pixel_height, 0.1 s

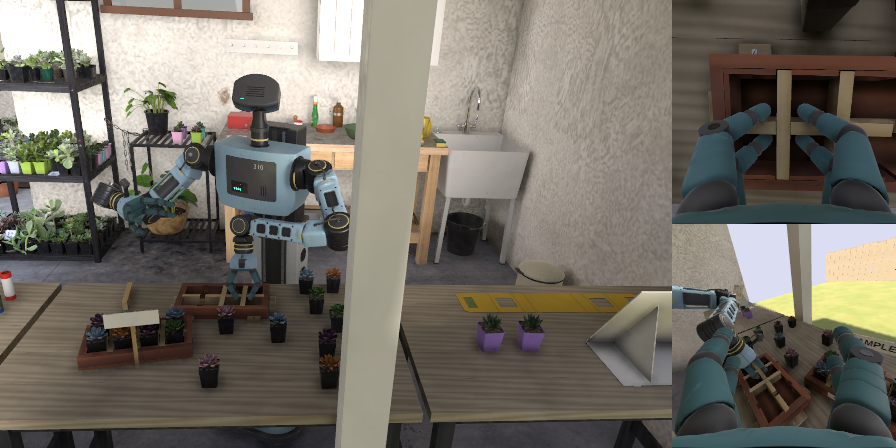R -504 596 1398, 86 9 -51, -52 13 -85, 106, tips 19 -62 133, 19 60 133, -19 60 133, -19 -60 133. L -248 845 1399, 3 95 -31, -100 1 -8, 27, tips 19 22 131, 19 -22 131, -19 -21 131, -19 21 131. Base. Camera 886, 2 39 92, 100 -5 0

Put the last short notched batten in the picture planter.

R151222271506504505482t500504501i500493501m500493501r500507501 L247285084500501500501i500500500m500500500r500499499 B500500500
